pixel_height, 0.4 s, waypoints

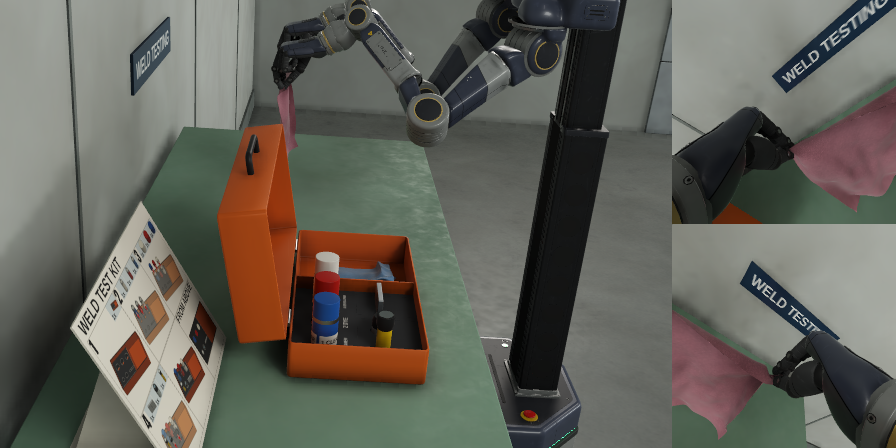R -94 520 2241, -34 94 0, -94 -34 0, 0, tips 15 35 125, 24 47 125, 6 50 127, -10 43 56, -22 41 51. L -92 519 2010, -34 94 0, 94 34 0, 0, tips 15 -40 125, 23 -47 125, 7 -48 126, -10 -43 56, -22 -42 51. Base. Camera 837, 3 40 92, 100 -7 0

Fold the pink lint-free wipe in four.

R286060317500500498500t504534485i495487494m498483490r500499500l500500500 L282082318t503468485i496514494m497514491r500500500l501502501 B500500500
